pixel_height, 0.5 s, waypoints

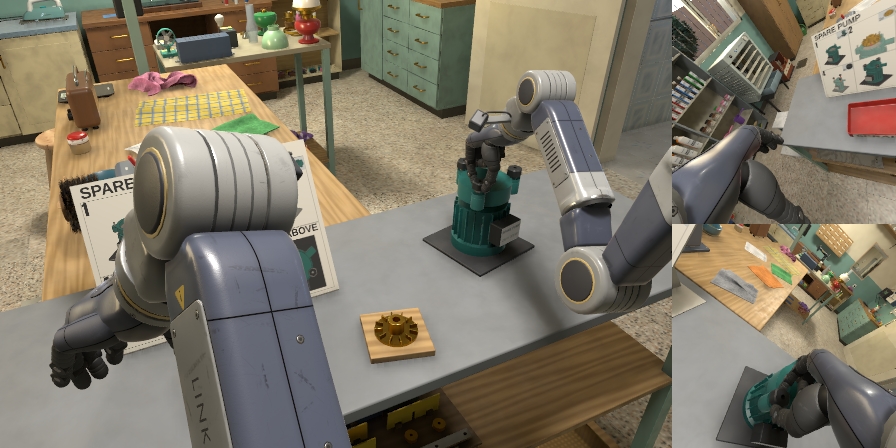R 256 484 906, 0 100 0, -39 0 92, 11, tips 15 29 124, 15 64 125, 6 45 63, -10 42 56, -22 42 51. L -163 338 306, 0 100 0, 89 0 -45, 96, tips 15 12 123, 21 -106 124, 4 -106 125, -13 -107 122, -28 -104 102. Base. Camera 667, -2 53 85, 100 4 0

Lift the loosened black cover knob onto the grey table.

R480175196500497500489t501516495i503483495m500500500r499501500l500500500 L157378329500500500500 B500500500
